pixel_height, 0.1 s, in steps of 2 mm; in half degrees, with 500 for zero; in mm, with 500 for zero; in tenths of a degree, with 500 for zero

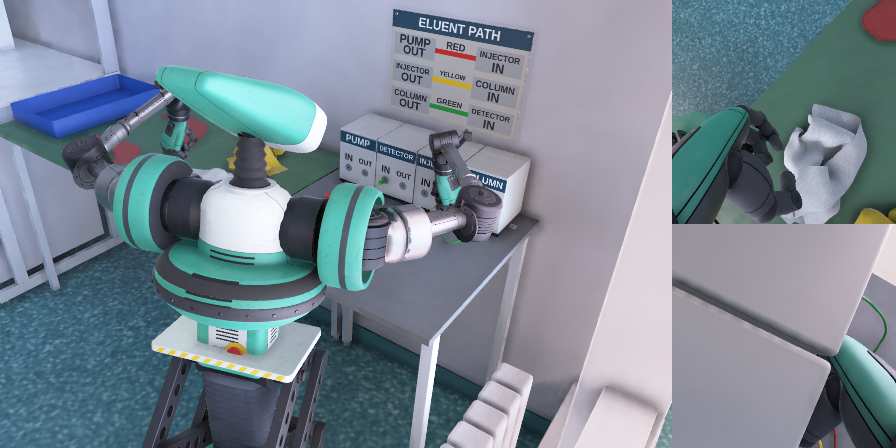R 304 824 1458, -30 81 51, 64 57 -52, 0, tips 16 36 105, 18 57 108, 6 45 63, -10 43 56, -22 42 51. L -423 739 1594, 34 80 50, 66 -58 48, 14, tips 17 -27 107, 17 -68 108, 7 -44 74, -10 -41 66, -21 -39 60. Base. Camera 1677, 1 52 85, 100 -2 0

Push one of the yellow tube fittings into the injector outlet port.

R438203427500500500499t501500500i500499500m500500500r500500500l500500500 L187152468500500500499t500500500i500499500m500500500l499500499 B500500500
